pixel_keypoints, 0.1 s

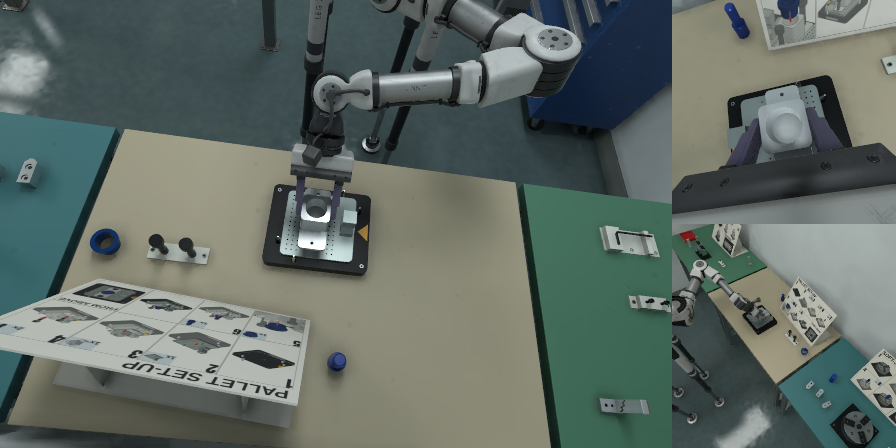R -39 -28 750, -14 88 45, -99 -13 -6, 56. Base. Camera 777, 11 -41 -90

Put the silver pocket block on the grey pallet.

R487391507495482506463476507 B500500500
